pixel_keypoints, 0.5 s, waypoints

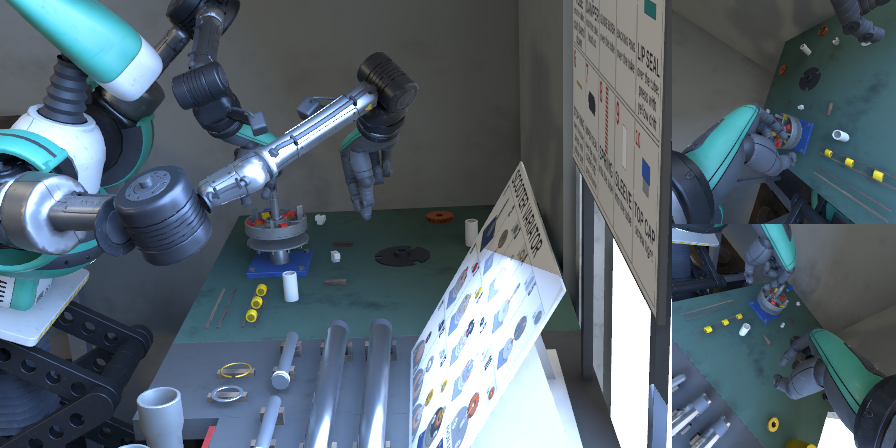R 37 -25 1481, 8 94 32, -28 -29 92, 7, tips 15 30 124, 15 62 125, 6 43 74, -10 40 66, -21 39 59. L -122 -45 1596, -9 88 47, -69 29 -66, 13, tips 15 -27 125, 15 -67 125, 7 -43 72, -10 -41 65, -21 -39 59. Base. Camera 626, -7 -94 -32

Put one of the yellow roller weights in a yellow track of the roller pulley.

R519350500529477499522469501t500500500i500500500m500500500r500500500l500500499 L431397461426509469452507456t500500500i500500500m500500501r500501501l500500500 B500500500
